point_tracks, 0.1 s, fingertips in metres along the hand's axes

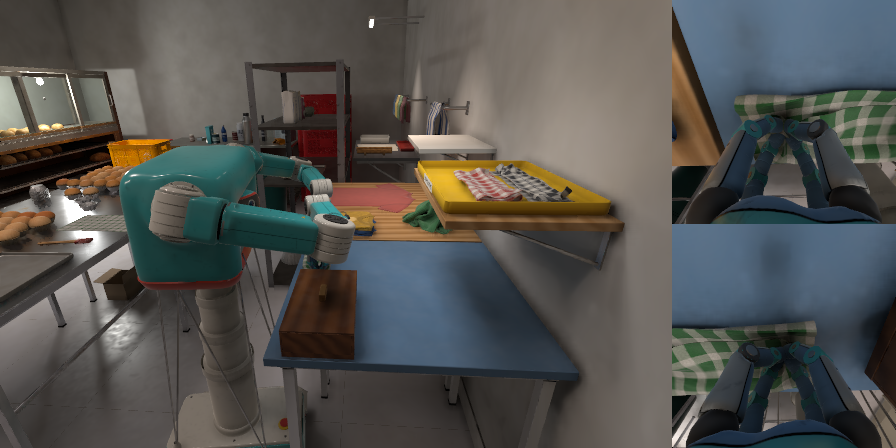R -53 144 1109, 1 93 38, -78 24 -58, 0, tips 0 -4 118, 6 0 122, 0 10 123, -8 0 124. L -48 76 1272, 1 93 37, 63 28 -73, 1, tips 0 8 122, 9 0 123, 0 -7 123, -11 0 123. Base. Camera 567, -2 -93 -38
0: (317.4, 233.5, 1.064)
1: (321.1, 266.3, 1.115)
2: (316.0, 268.4, 1.104)
3 thumb: (0.000, -0.004, 0.118)
4 index: (0.006, 0.000, 0.122)
5 middle: (0.000, 0.010, 0.123)
6 ring: (-0.008, 0.000, 0.124)
10: (321.2, 213.2, 1.228)
11: (323.8, 244.5, 1.264)
12: (320.4, 242.6, 1.280)
13 thumb: (0.000, 0.008, 0.122)
14 index: (0.009, 0.000, 0.123)
15 middle: (0.000, -0.007, 0.123)
16 ring: (-0.011, 0.000, 0.123)
base: (0.000, 0.000, 0.000)

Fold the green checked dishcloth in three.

0: (317.9, 233.6, 1.061)
1: (325.9, 264.9, 1.122)
2: (312.0, 270.4, 1.090)
3 thumb: (0.000, -0.027, 0.123)
4 index: (0.027, 0.000, 0.123)
5 middle: (0.000, 0.028, 0.123)
6 ring: (-0.027, 0.000, 0.123)
10: (321.9, 213.0, 1.230)
11: (327.3, 245.7, 1.255)
12: (318.4, 240.9, 1.295)
13 thumb: (0.000, 0.028, 0.122)
14 index: (0.028, 0.000, 0.123)
15 middle: (0.000, -0.027, 0.123)
16 ring: (-0.027, 0.000, 0.123)
